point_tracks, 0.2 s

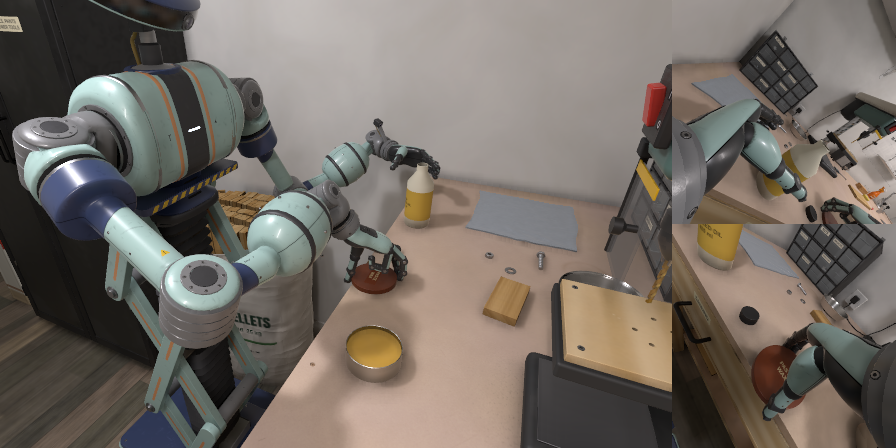R 80 110 863, 3 88 47, 100 -7 6, 95, tips 15 -7 125, 24 103 125, 6 103 125, -10 40 59. L 217 -156 1106, -8 58 -81, -100 -3 7, 96, tips 15 12 123, 21 -106 124, 4 -106 125, -13 -107 122. Camera 529, 0 -87 -49
0: (372.6, 225.2, 0.807)
1: (345.5, 276.4, 0.859)
2: (398.3, 272.1, 0.867)
3: (0.015, -0.007, 0.125)
4: (0.024, 0.103, 0.125)
5: (0.006, 0.103, 0.125)
6: (-0.010, 0.040, 0.059)
10: (410.2, 148.0, 1.204)
11: (392.4, 166.0, 1.110)
12: (434.9, 167.0, 1.102)
13: (0.015, 0.012, 0.123)
14: (0.021, -0.106, 0.124)
15: (0.004, -0.106, 0.125)
16: (-0.013, -0.107, 0.122)

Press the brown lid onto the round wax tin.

0: (373.4, 222.0, 0.804)
1: (348.8, 272.9, 0.856)
2: (394.8, 269.9, 0.863)
3: (0.016, 0.011, 0.127)
4: (0.023, 0.088, 0.128)
5: (0.006, 0.098, 0.126)
6: (-0.010, 0.041, 0.057)
10: (410.4, 148.1, 1.204)
11: (392.6, 166.1, 1.110)
12: (435.0, 167.0, 1.102)
